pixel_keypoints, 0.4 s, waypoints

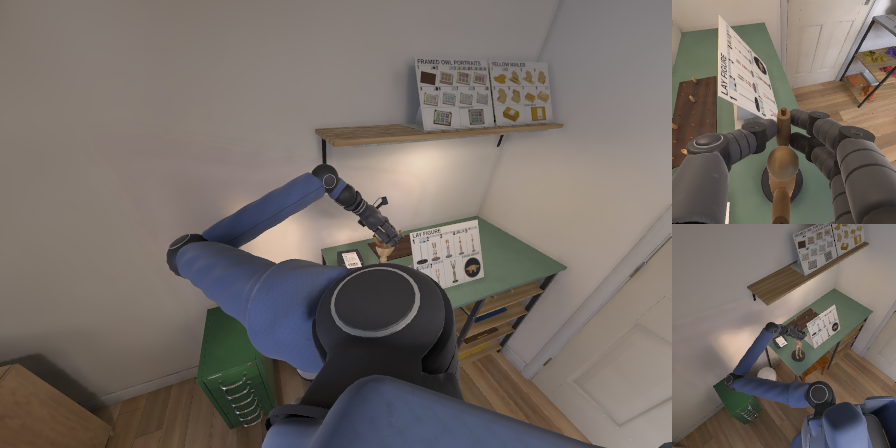R 227 43 858, 75 54 38, 2 56 -83, 11, tips 0 -18 176, 15 14 178, -15 17 178. Base. Head -72 32. Camera 857, 0 -85 -53

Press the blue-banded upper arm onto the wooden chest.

R536491499557514496559518507t500517494i500489496m500486495 B500500500 E502500
